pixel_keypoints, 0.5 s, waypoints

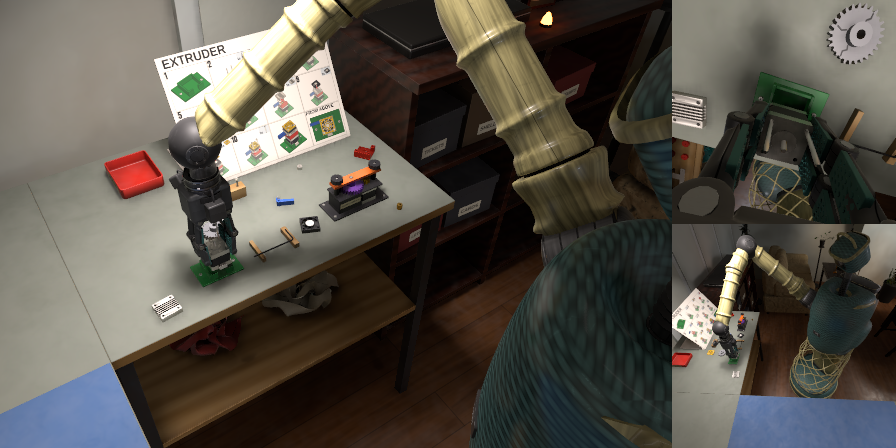R -232 42 1146, 1 77 64, 82 -37 43, 42. Base. Camera 895, 2 -73 -68

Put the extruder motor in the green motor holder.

R368462523366544522390529517 B500500500
